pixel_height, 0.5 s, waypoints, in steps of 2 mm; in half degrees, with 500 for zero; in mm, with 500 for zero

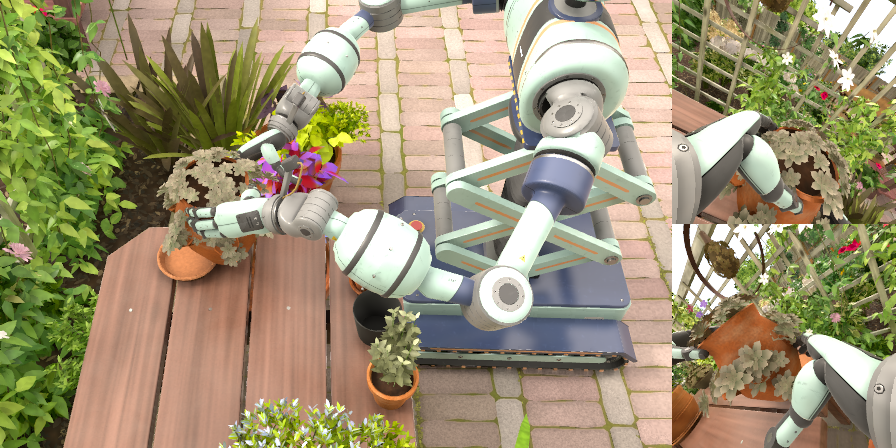R -158 1023 874, 10 35 -93, -100 4 -9, 96, tips 15 -36 107, 22 130 106, 4 130 108, -12 131 105. L -197 915 766, -35 51 79, 89 -7 45, 96, tips 11 4 124, 19 -111 120, 2 -110 124, -14 -109 121. Camera 1738, 0 79 61, 100 0 0

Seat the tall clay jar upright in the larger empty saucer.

R231194360500513503500t500500500i508498501m500500500r500500499 L189198414501514501490t507476502i502512504m503512501r499506502
